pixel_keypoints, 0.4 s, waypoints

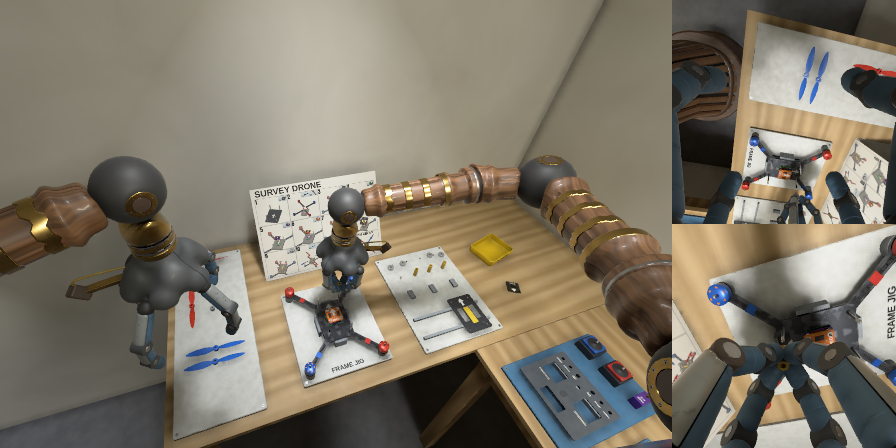R 10 166 893, -4 73 68, -65 50 -57, 7, tips 0 -14 178, 12 0 179, 0 12 179, -13 0 180. L -271 166 584, -6 74 67, -97 -20 13, 150, tips 0 85 179, 85 0 179, 0 -85 179, -85 0 179. Base. Camera 852, 6 -73 -68

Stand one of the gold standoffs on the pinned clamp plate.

R506547508505587504501593509t500506497i489500494m500489494r512500494 L333572500309618501395652500t500500500i500500500m500500500r500500500 B500500500
